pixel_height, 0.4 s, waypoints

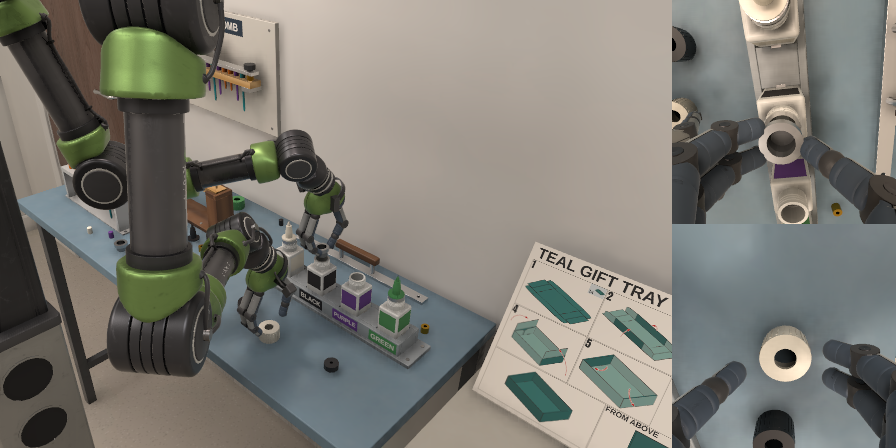R -115 755 906, 0 100 0, -70 0 -72, 56, tips 0 -37 146, 12 37 147, -12 36 147. L -9 652 1027, -1 100 1, 80 1 59, 24, tips 0 20 145, 12 -22 147, -12 -19 146. Base. Camera 804, 1 50 86, 100 -3 0

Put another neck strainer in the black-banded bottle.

R268317049500500500501t500500500i500500500m500500500 L323252133504500506485t500496499i500504499m500503499 B500500500
